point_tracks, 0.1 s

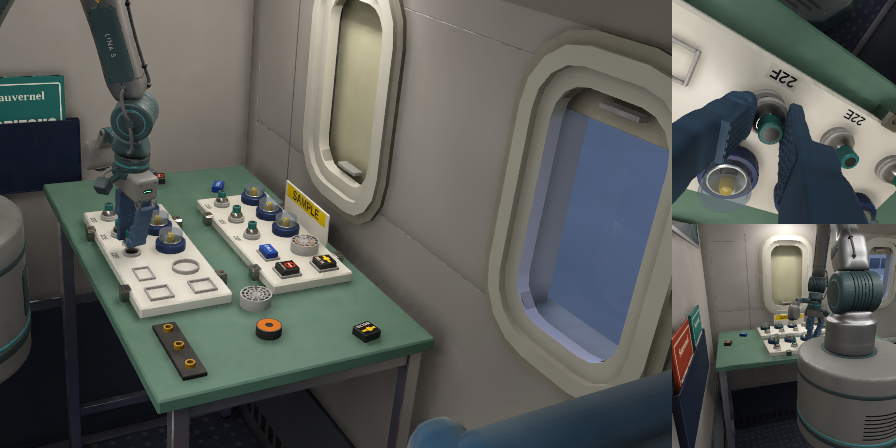R -400 19 1560, -18 85 49, -65 -48 59, 23. Base. Camera 755, 9 -91 -41
0: (129.8, 177.9, 1.501)
1: (131.7, 238.6, 1.548)
2: (120.4, 227.8, 1.573)
base: (0.000, 0.000, 0.000)

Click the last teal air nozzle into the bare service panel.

0: (130.3, 179.4, 1.499)
1: (130.3, 238.1, 1.551)
2: (121.7, 229.4, 1.569)
